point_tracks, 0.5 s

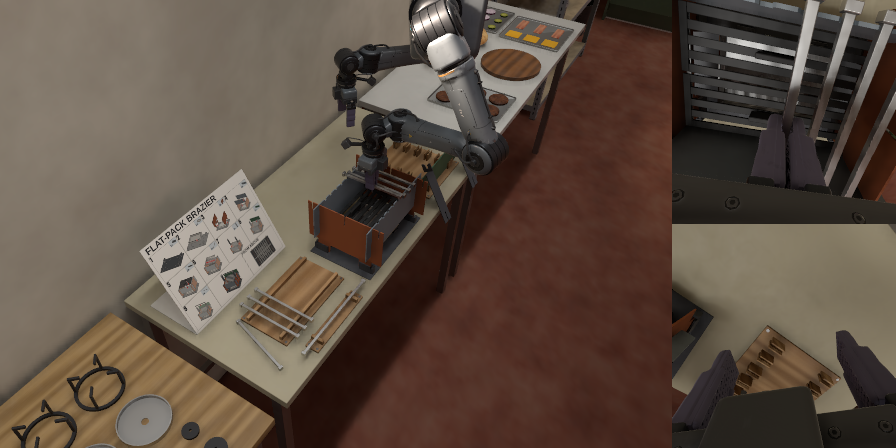R 36 -385 2065, 0 72 69, -28 -66 69, 94. L 111 -126 1840, 0 72 69, 55 -58 60, 7. Base. Camera 1389, 0 -72 -69
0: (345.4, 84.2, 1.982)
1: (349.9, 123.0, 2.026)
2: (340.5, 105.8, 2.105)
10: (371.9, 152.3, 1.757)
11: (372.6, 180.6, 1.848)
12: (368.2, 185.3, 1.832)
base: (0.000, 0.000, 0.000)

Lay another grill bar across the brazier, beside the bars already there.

0: (345.4, 84.2, 1.982)
1: (349.9, 123.0, 2.026)
2: (340.4, 105.8, 2.105)
10: (371.8, 156.9, 1.769)
11: (371.9, 185.6, 1.858)
12: (368.6, 189.0, 1.846)
